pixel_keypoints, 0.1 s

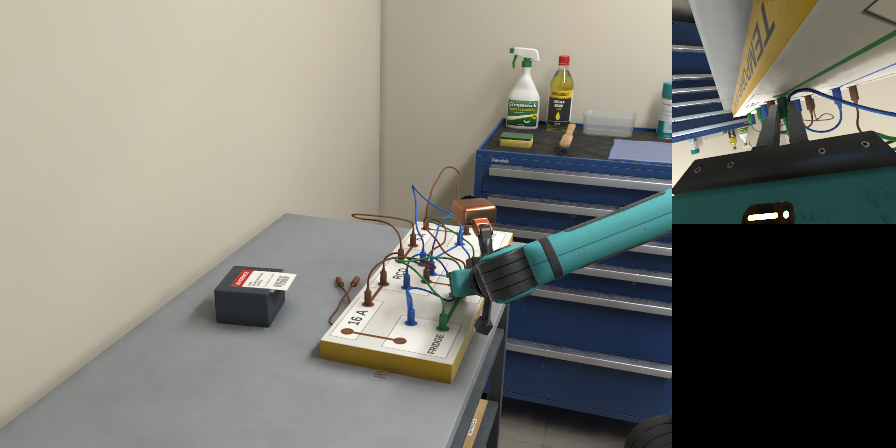R 249 123 1467, -18 17 97, -98 8 -20, 12. Base. Camera 703, -1 -93 -35

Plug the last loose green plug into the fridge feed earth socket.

R647590504629599503619600504 B500500500
